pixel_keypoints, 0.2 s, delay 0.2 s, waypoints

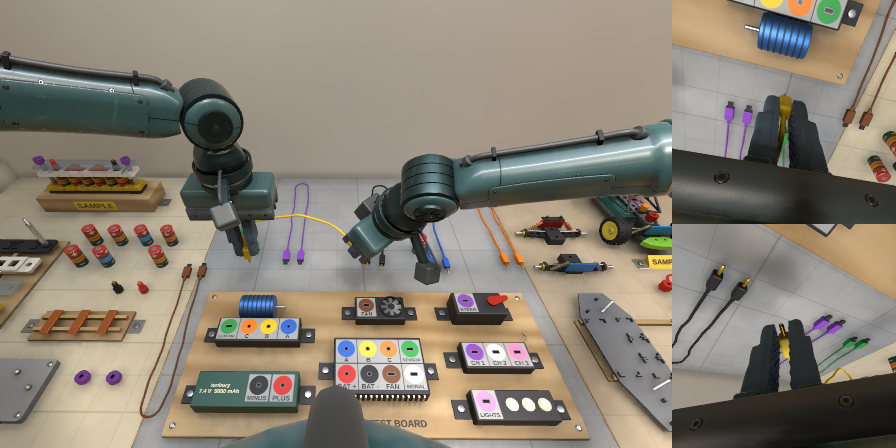R 39 40 553, -32 38 87, -73 49 -48, 10. L -136 34 499, 1 73 68, -100 1 0, 10. Base. Head 0 43. Camera 1295, 0 -73 -68

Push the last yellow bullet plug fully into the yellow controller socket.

R574522443531530454522539463 L407505407416598421431597421 B501501500
